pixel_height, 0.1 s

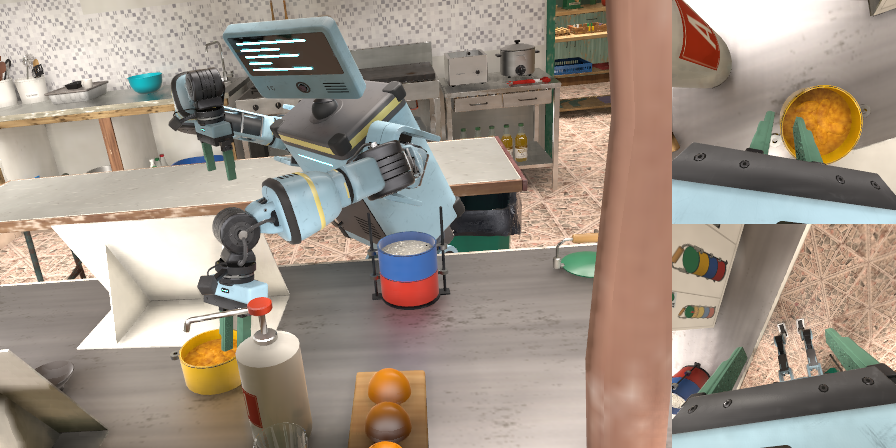R -329 405 1421, 0 100 0, -56 0 83, 110. L -245 578 905, -15 97 -21, -81 0 58, 28. Base. Camera 659, -4 38 93, 99 11 0

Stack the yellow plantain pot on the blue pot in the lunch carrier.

R220169253 L235352067500499500500 B500500500
